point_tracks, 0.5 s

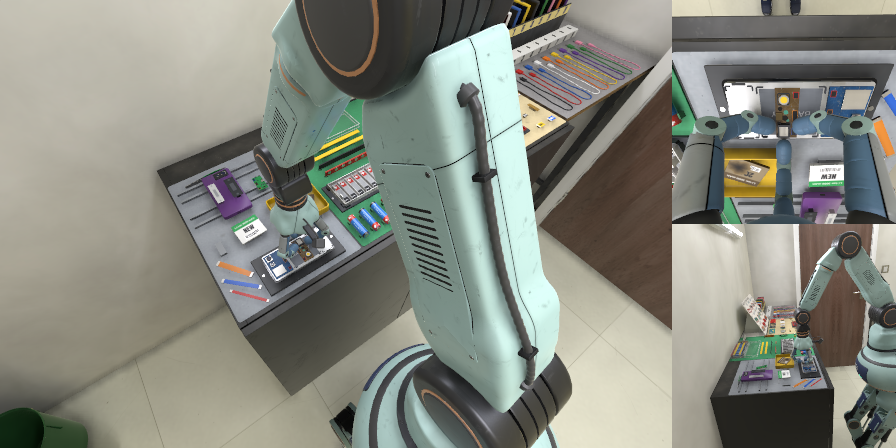R -81 41 726, 1 58 82, -100 6 -4, 22, tips 0 -19 133, 16 10 133, -17 9 133. Camera 643, 0 -57 -82
0: (292.4, 208.3, 0.628)
1: (308.0, 240.9, 0.727)
2: (288.9, 242.2, 0.725)
3: (0.000, -0.019, 0.133)
4: (0.016, 0.010, 0.133)
5: (-0.017, 0.009, 0.133)

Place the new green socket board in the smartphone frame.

0: (290.0, 202.4, 0.623)
1: (308.1, 237.2, 0.720)
2: (284.7, 236.5, 0.722)
3: (0.000, -0.024, 0.133)
4: (0.021, 0.012, 0.133)
5: (-0.021, 0.012, 0.133)
